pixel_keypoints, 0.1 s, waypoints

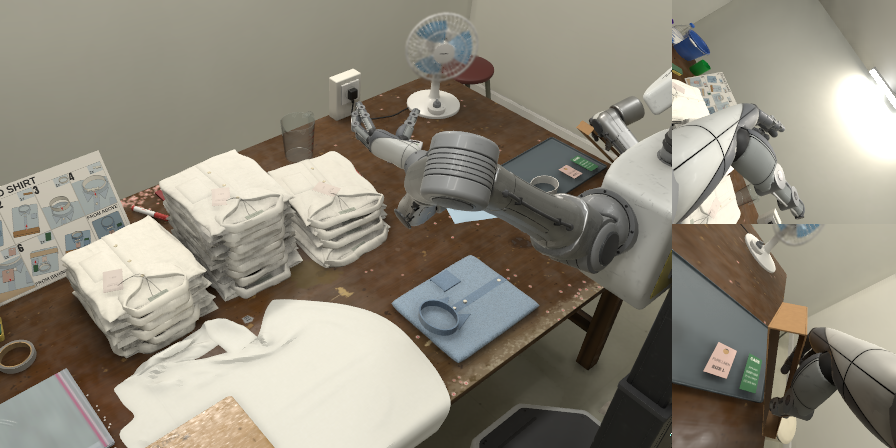R 882 -273 2207, 30 61 73, -35 -64 68, 26, tips 13 19 134, 17 75 135, 7 47 75, -11 44 66. L 111 -244 1429, 5 -78 63, 100 2 -5, 104, tips 9 10 133, 25 -112 135, 7 -113 135, -11 -113 131. Base. Camera 1373, 0 -76 -65

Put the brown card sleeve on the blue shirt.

R762337500765380502760373497t499503499i500497500m500500501r500500501 L550403517582332494528344520m500500500 B500500500
